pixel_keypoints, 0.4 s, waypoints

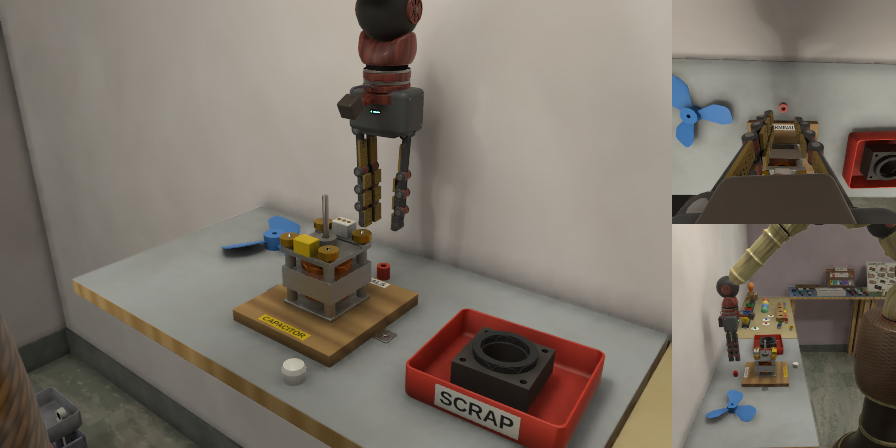R 69 -16 863, 1 93 37, 81 21 -55, 33. Camera 422, -1 -92 -38

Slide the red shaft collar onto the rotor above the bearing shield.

R548439537533544538561559536
